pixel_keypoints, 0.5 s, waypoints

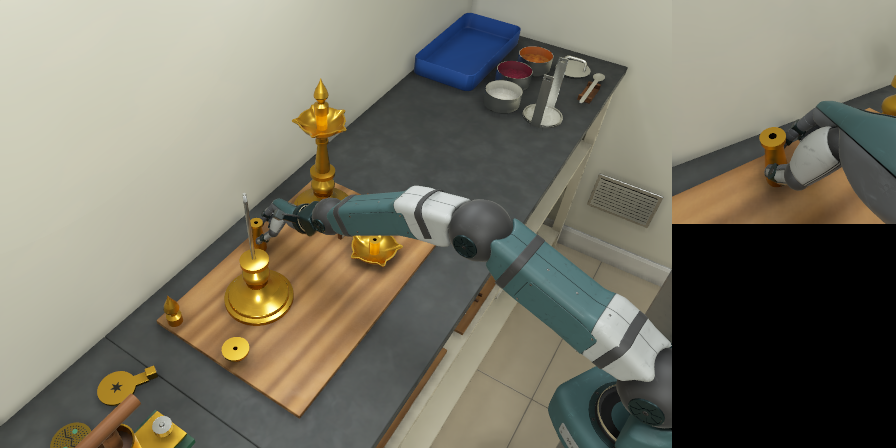R -174 21 1376, -66 59 46, -13 -70 70, 11, tips 15 28 124, 19 63 126, 6 44 69. Base. Camera 1045, 0 -71 -71

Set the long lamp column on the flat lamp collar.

R460441464426495468426486463t504524492i501475490m500500495 B500500500
